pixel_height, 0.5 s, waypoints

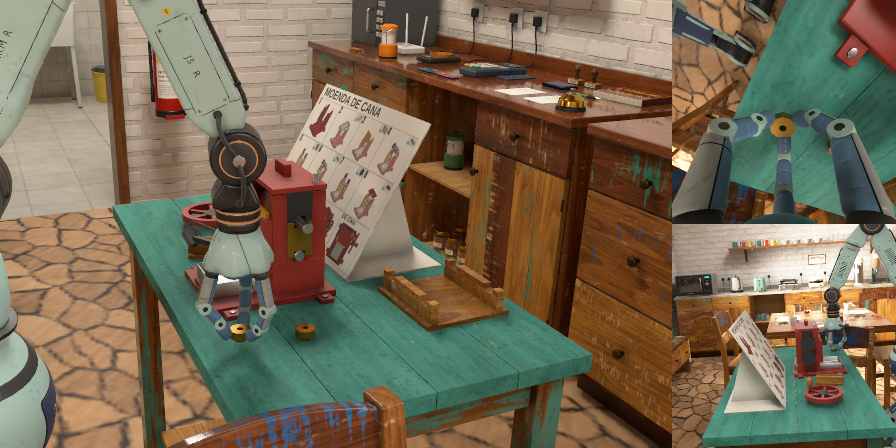R -123 504 972, 0 100 0, 90 0 43, 23, tips 0 -20 146, 17 9 147, -17 10 147. Base. Camera 540, 1 34 94, 100 -2 0

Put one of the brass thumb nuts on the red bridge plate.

R248275105500432500486t500511495i486493493m514492493 B501500500
